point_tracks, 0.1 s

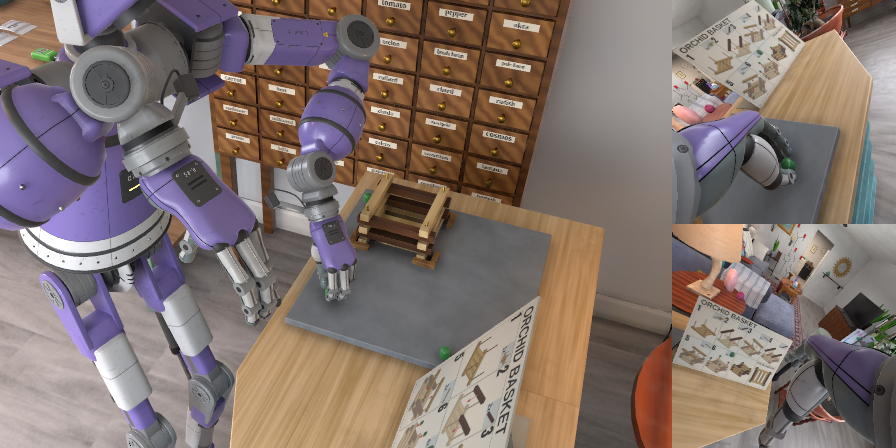R -114 54 715, -2 78 63, 81 39 -45, 96, tips 15 -12 123, 21 106 124, 4 106 125, -13 107 122. L -12 120 1276, -2 78 63, -48 -56 68, 18, tips 15 -30 125, 24 -64 125, 6 -64 125, -10 -41 66. Base. Camera 927, 3 -78 -63
0: (216.2, 181.3, 0.640)
1: (186.8, 252.3, 0.741)
2: (268.1, 298.8, 0.689)
3: (0.015, -0.012, 0.123)
4: (0.021, 0.106, 0.124)
5: (0.004, 0.106, 0.125)
6: (-0.013, 0.107, 0.122)
10: (329.6, 238.2, 1.201)
11: (323.6, 280.8, 1.289)
12: (333.3, 293.6, 1.263)
13: (0.015, -0.030, 0.125)
14: (0.024, -0.064, 0.125)
15: (0.006, -0.064, 0.125)
16: (-0.010, -0.041, 0.066)
base: (0.000, 0.000, 0.000)

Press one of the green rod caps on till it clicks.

10: (329.6, 238.1, 1.200)
11: (324.8, 282.3, 1.286)
12: (332.2, 292.0, 1.266)
13: (0.015, -0.035, 0.125)
14: (0.024, -0.059, 0.125)
15: (0.006, -0.059, 0.125)
